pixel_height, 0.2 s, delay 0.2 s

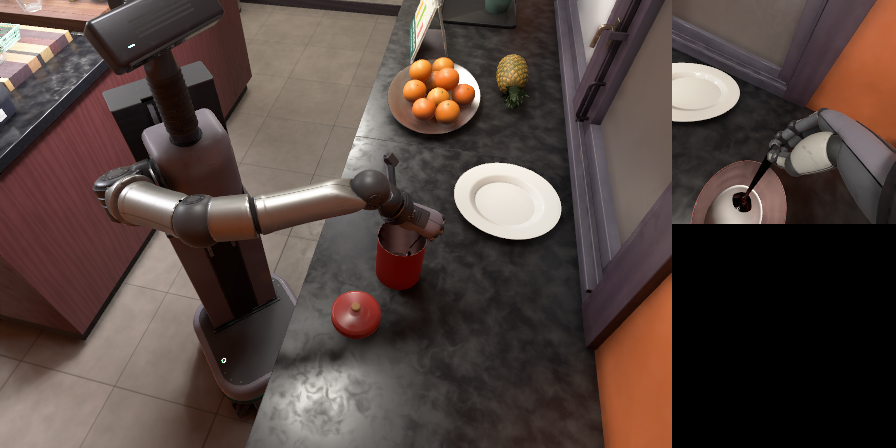R 163 718 579, 16 90 40, 91 2 -41, 0, tips 13 34 104, 19 45 104, 6 42 105, -8 36 47. Camera 909, -2 77 64, 100 3 0

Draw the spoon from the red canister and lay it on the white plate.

R414208269520513490500t501515494i499494497m499493496r500500500
